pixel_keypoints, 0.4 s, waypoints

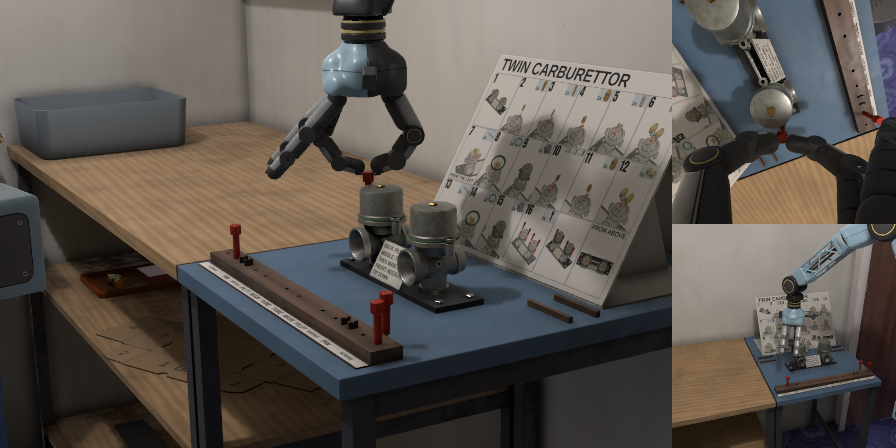R 41 -72 1524, 3 97 24, -100 2 1, 7, tips 0 -18 159, 30 123 159, 0 12 160, -30 124 157. Base. Camera 1232, -3 -97 -24

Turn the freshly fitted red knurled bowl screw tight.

R527290500534422495524419504t500519488i500488509m500473481r500487510 B500500500
